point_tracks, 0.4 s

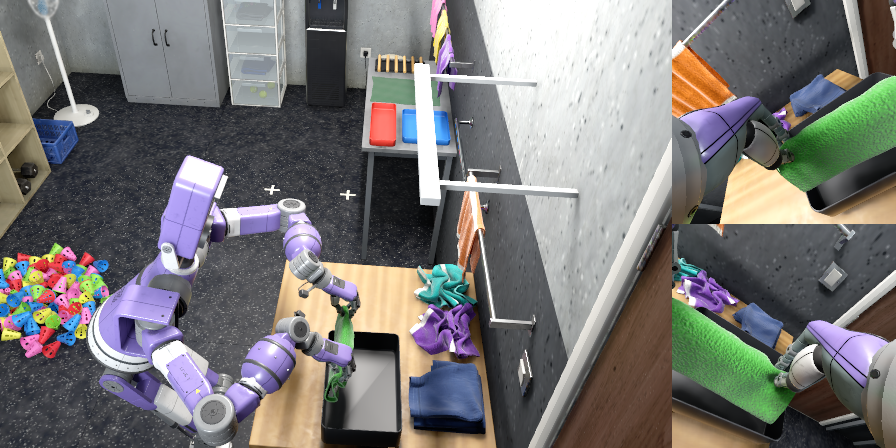R 16 407 1640, 12 76 64, 99 -3 -14, 5, tips 14 33 125, 22 52 126, 5 54 126, -13 49 122. L 34 271 1797, 12 76 64, -99 3 14, 7, tips 15 -33 125, 22 -56 126, 6 -55 127, -12 -47 122. Base. Camera 2391, 2 -75 -66
0: (335.6, 342.5, 1.563)
1: (336.4, 369.5, 1.642)
2: (345.1, 369.5, 1.639)
3: (0.014, 0.033, 0.125)
4: (0.022, 0.052, 0.126)
5: (0.005, 0.054, 0.126)
6: (-0.013, 0.049, 0.122)
10: (341.9, 284.8, 1.720)
11: (341.7, 312.0, 1.799)
12: (350.6, 312.0, 1.796)
13: (0.015, -0.033, 0.125)
14: (0.022, -0.056, 0.126)
15: (0.006, -0.055, 0.127)
16: (-0.012, -0.047, 0.122)
base: (0.000, 0.000, 0.000)

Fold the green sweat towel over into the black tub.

0: (335.6, 342.0, 1.564)
1: (337.2, 369.1, 1.642)
2: (344.4, 369.1, 1.639)
3: (0.020, 0.075, 0.105)
4: (0.018, 0.028, 0.115)
5: (0.005, 0.040, 0.119)
6: (-0.012, 0.047, 0.121)
10: (341.9, 284.4, 1.722)
11: (342.9, 311.7, 1.800)
12: (349.4, 311.6, 1.797)
13: (0.020, -0.071, 0.106)
14: (0.019, -0.033, 0.115)
15: (0.005, -0.039, 0.119)
16: (-0.013, -0.047, 0.121)
